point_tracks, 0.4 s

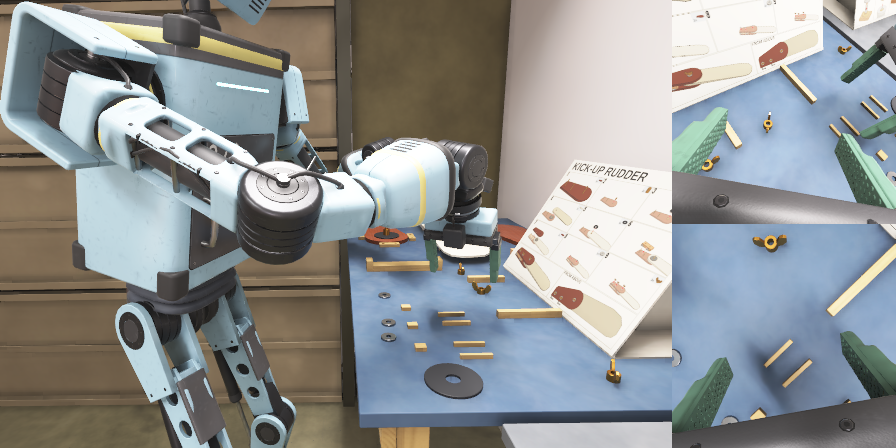R 230 82 747, 20 84 50, 85 11 -52, 97. L 230 -28 898, 59 67 -45, -71 17 -68, 97. Base. Camera 348, -2 -97 -23
0: (458.6, 211.5, 0.688)
1: (430.7, 263.0, 0.778)
2: (495.8, 273.8, 0.717)
10: (404.1, 176.0, 0.952)
11: (425.4, 214.4, 0.859)
12: (454.4, 206.3, 0.938)
base: (0.000, 0.000, 0.000)

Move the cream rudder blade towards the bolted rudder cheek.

0: (458.3, 211.3, 0.688)
1: (430.6, 262.9, 0.779)
2: (495.5, 273.6, 0.718)
10: (403.9, 176.1, 0.953)
11: (425.4, 214.4, 0.859)
12: (454.3, 206.3, 0.939)
base: (0.024, 0.066, 0.164)
